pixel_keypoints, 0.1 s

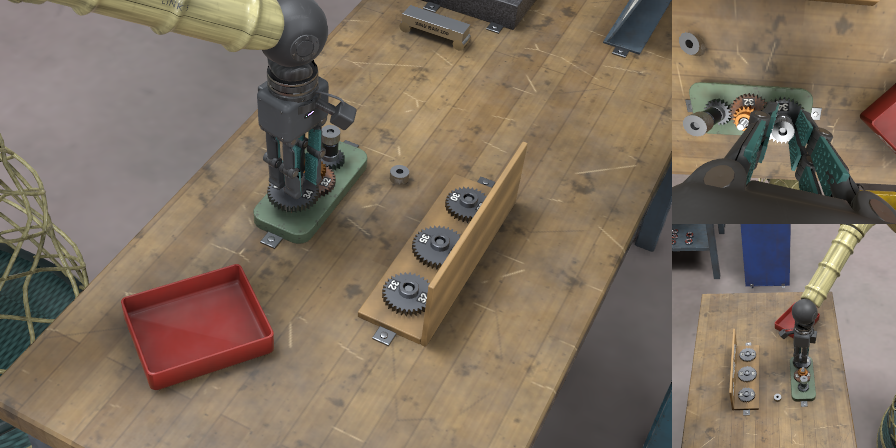R -55 -70 1397, -1 70 71, -67 53 -53, 26. Base. Camera 1042, 2 -69 -72

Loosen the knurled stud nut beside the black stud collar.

R455318500459408501452435500 B500500500
